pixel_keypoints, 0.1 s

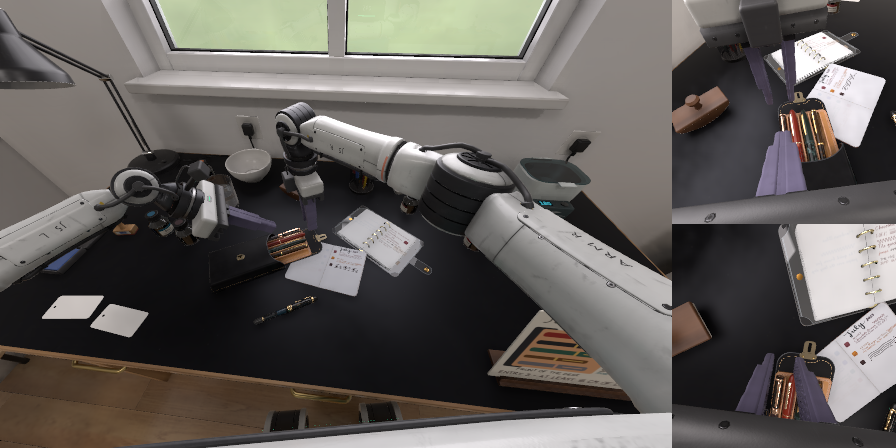R -71 -9 602, 1 67 74, 39 68 -62, 29. L -166 6 559, 66 26 71, 39 69 -61, 0. Base. Camera 483, 0 -67 -74

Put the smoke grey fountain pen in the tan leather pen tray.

R468441504470485503476503504 L384482503434508499432497507 B500500500
